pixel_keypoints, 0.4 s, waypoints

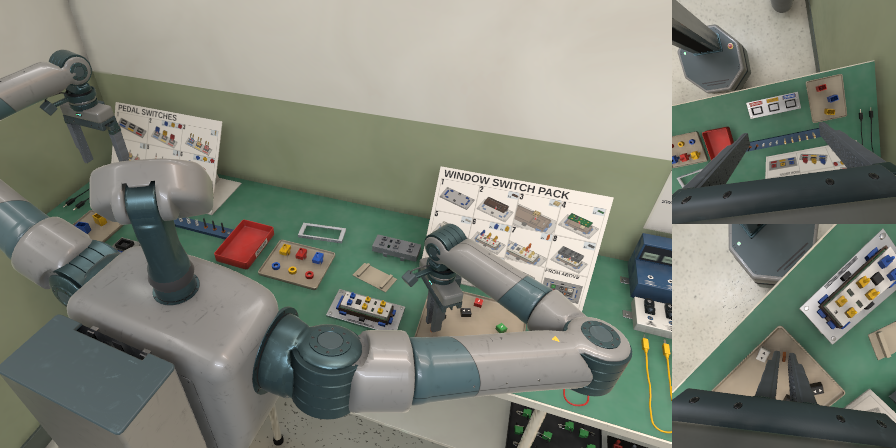R 238 240 1190, 3 77 64, -29 -61 74, 16. L -607 -162 1295, 3 77 64, -91 -25 34, 128. Base. Camera 992, -3 -77 -64

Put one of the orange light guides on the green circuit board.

R601596501597651507594642497 L256347500251399500293416500 B500500500
